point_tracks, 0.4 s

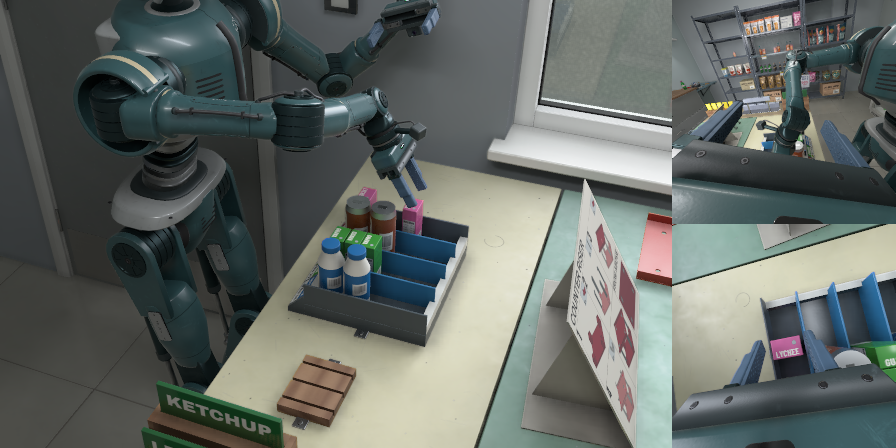R 162 -64 1752, 47 80 36, -37 55 -74, 56. L 126 -380 1723, -31 62 -72, -87 11 47, 110. Base. Camera 1152, -1 -80 -59
0: (387.9, 142.5, 1.709)
1: (420.1, 182.2, 1.780)
2: (408.7, 201.8, 1.724)
10: (412.5, 7.0, 1.809)
11: (368.8, 40.3, 1.754)
12: (427.7, 26.2, 1.692)
base: (0.000, 0.000, 0.000)

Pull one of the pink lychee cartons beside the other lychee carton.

0: (387.7, 154.7, 1.725)
1: (419.5, 193.6, 1.797)
2: (408.2, 213.3, 1.741)
10: (412.5, 7.1, 1.810)
11: (368.8, 40.3, 1.754)
12: (427.7, 26.3, 1.692)
